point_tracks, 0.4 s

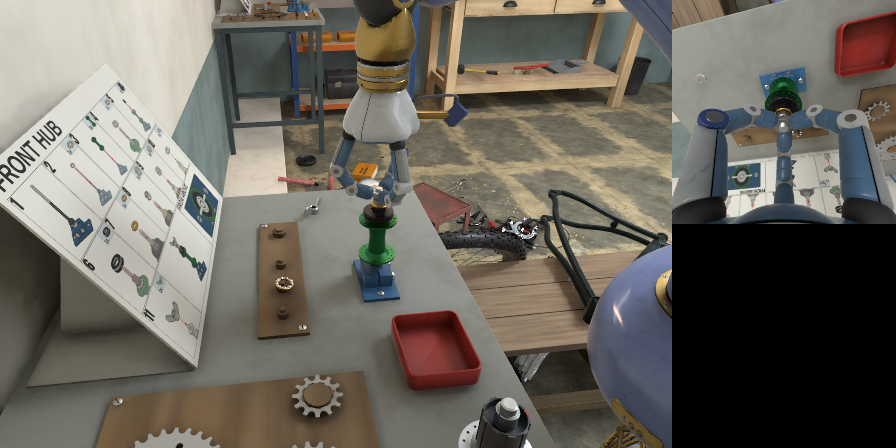R 56 -35 644, 1 85 53, -55 44 -70, 14, tips 0 -16 132, 12 8 132, -12 7 132. Base. Camera 451, -1 -85 -53
0: (380.6, 108.9, 0.581)
1: (383.6, 191.7, 0.656)
2: (371.0, 202.1, 0.632)
3: (0.000, -0.016, 0.132)
4: (0.012, 0.008, 0.132)
5: (-0.012, 0.007, 0.132)
base: (0.000, 0.000, 0.000)

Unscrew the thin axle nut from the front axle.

0: (381.4, 109.4, 0.580)
1: (375.2, 193.8, 0.652)
2: (381.5, 200.6, 0.636)
3: (0.000, -0.012, 0.129)
4: (0.005, 0.003, 0.127)
5: (-0.003, 0.002, 0.126)
base: (0.000, 0.000, -0.001)
